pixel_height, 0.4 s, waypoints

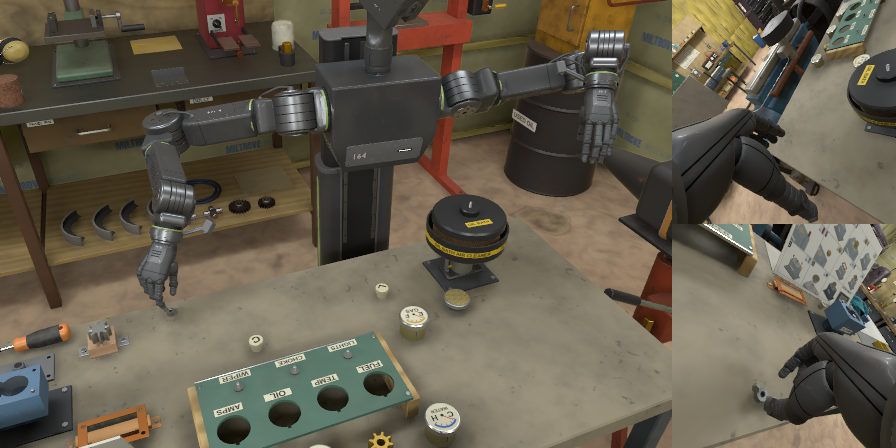R -342 803 886, 0 100 0, -30 0 -95, 16, tips 13 19 104, 13 60 106, 5 37 63, -8 34 55, -18 33 50. L 510 558 1075, -1 100 0, 18 0 98, 81, tips 13 7 104, 18 -86 105, 3 -86 105, -11 -86 102, -23 -84 88. Base. Camera 850, 0 57 82, 100 0 0

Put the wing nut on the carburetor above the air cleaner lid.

R169308016499500499501t500501500i500500500m500500500r500500500l500500500 L583146292500500500499t500500500i500500500m500500500r500500500l499499500 B500500500
